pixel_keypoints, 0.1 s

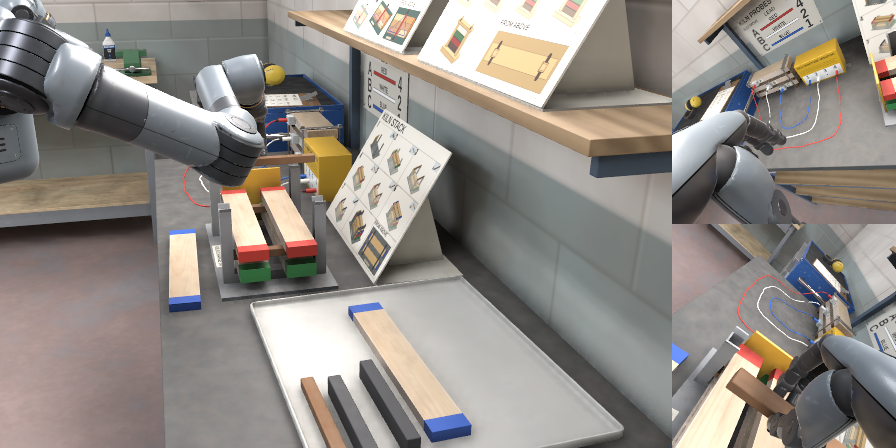R -187 -142 1539, 9 92 37, -12 -36 92, 14, tips 16 31 123, 25 61 124, 6 61 124, -14 62 120. L -586 -315 1631, 0 93 36, -67 26 -69, 96, tips 17 13 122, 29 -106 123, 6 -107 125, -18 -107 121. Camera 625, 0 -93 -36

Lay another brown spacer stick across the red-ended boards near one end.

R399314524407396529405392520t505537482i498478490m500488495r500496499 L237213500220299500267289500
